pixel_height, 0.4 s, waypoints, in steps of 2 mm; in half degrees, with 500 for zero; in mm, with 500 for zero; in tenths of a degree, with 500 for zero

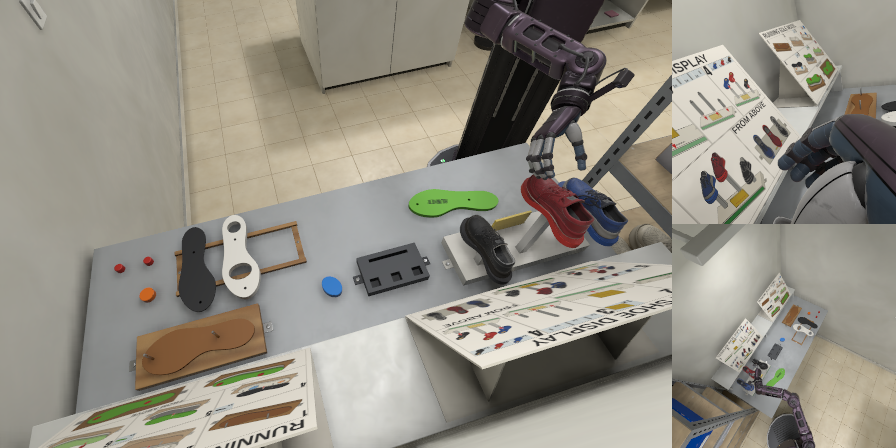R 406 519 443, 20 57 -80, -95 -8 -30, 60, tips 13 3 105, 18 75 105, 3 75 106, -10 76 102, -23 77 91. Base. Camera 1640, -4 84 54, 100 4 0

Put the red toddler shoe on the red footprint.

R538146586503500499501t500500500i500500500m500500500r500500500l500500500 B500500500
